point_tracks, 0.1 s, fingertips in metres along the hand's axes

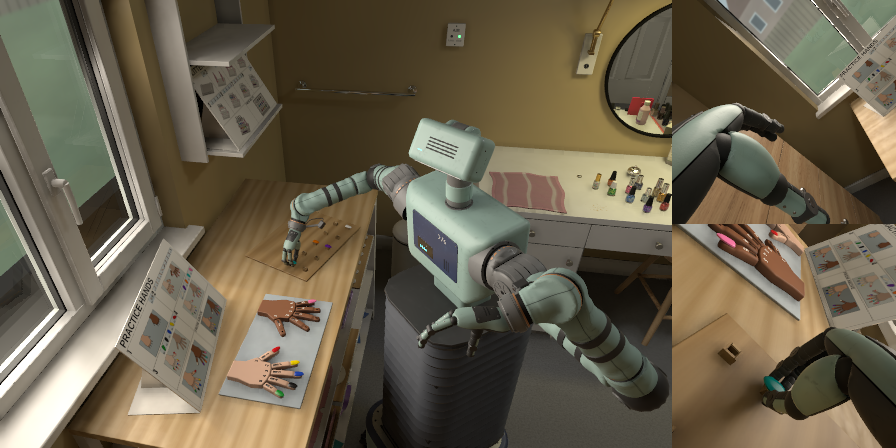R -153 133 1767, 1 83 55, -53 47 -70, 10, tips 13 28 104, 18 50 106, 3 51 105. L 194 212 870, -39 76 51, 92 30 26, 81, tips 13 10 103, 18 -89 104, 3 -90 105. Base. Camera 1930, -3 -82 -58
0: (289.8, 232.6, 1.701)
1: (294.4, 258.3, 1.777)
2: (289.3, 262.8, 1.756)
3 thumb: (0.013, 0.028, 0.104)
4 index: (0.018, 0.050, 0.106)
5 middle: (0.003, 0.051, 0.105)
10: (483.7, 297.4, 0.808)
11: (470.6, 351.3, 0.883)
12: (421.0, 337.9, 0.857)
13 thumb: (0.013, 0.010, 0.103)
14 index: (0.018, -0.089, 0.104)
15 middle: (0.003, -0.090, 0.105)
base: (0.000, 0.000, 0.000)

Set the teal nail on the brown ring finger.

0: (289.7, 228.7, 1.686)
1: (293.4, 255.5, 1.759)
2: (290.1, 258.5, 1.745)
3 thumb: (0.013, 0.034, 0.103)
4 index: (0.018, 0.045, 0.105)
5 middle: (0.003, 0.050, 0.105)
10: (483.8, 297.3, 0.808)
11: (470.7, 351.2, 0.883)
12: (421.1, 337.9, 0.857)
